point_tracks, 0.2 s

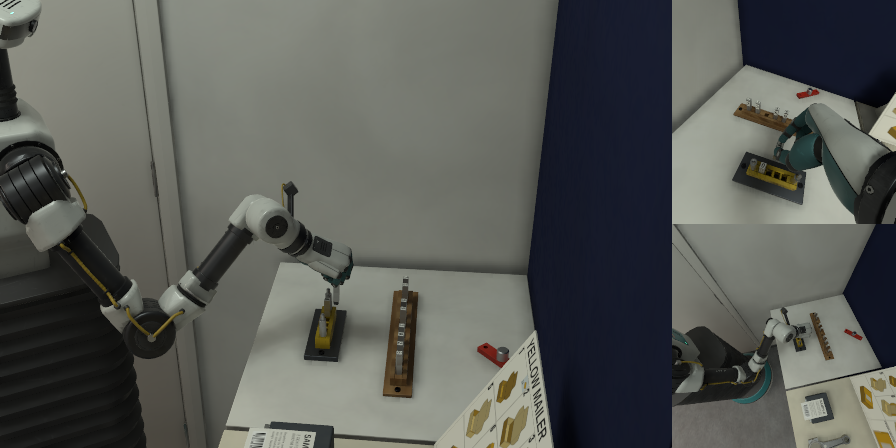R -1 107 1740, 9 61 79, 99 5 -15, 0, tips 15 37 124, 16 59 125, 7 44 66, -10 41 58, -21 40 52. Base. Camera 1081, -1 -88 -48
0: (329.0, 240.6, 1.645)
1: (329.7, 275.0, 1.741)
2: (339.5, 275.7, 1.738)
3: (0.015, 0.037, 0.124)
4: (0.016, 0.059, 0.125)
5: (0.007, 0.044, 0.066)
6: (-0.010, 0.041, 0.058)
7: (-0.021, 0.040, 0.052)
base: (0.000, 0.000, 0.000)

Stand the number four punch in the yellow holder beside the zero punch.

0: (321.2, 252.6, 1.661)
1: (321.8, 286.0, 1.757)
2: (331.5, 286.7, 1.754)
3: (0.016, 0.044, 0.122)
4: (0.016, 0.052, 0.123)
5: (0.007, 0.044, 0.063)
6: (-0.011, 0.042, 0.056)
